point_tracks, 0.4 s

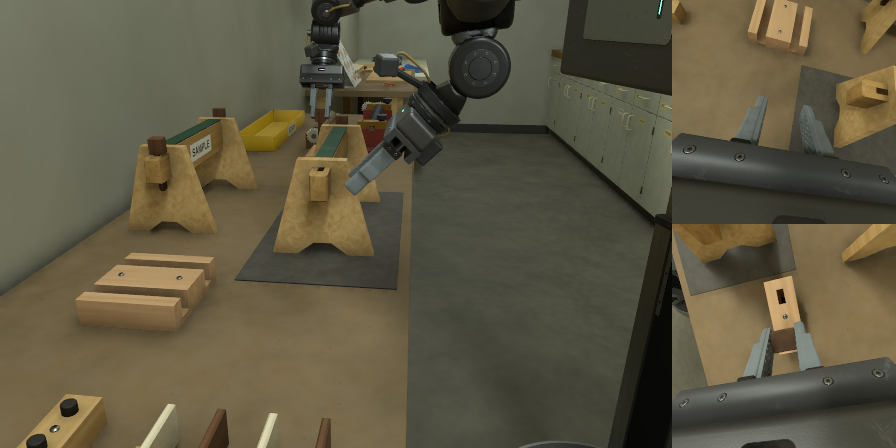R -40 -281 1406, -6 100 -7, -99 -5 12, 25. L 29 -61 749, -70 63 34, 13 -35 93, 40. Camera 395, 0 -94 -35
0: (322.3, 66.6, 1.414)
1: (328.0, 112.8, 1.403)
2: (310.5, 112.3, 1.409)
10: (423.0, 116.0, 0.708)
11: (358.6, 172.0, 0.776)
12: (354.4, 184.2, 0.721)

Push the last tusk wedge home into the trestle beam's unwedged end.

0: (322.0, 37.7, 1.326)
1: (323.1, 86.7, 1.316)
2: (314.9, 86.5, 1.318)
10: (423.1, 116.1, 0.708)
11: (358.6, 172.1, 0.776)
12: (354.5, 184.3, 0.721)
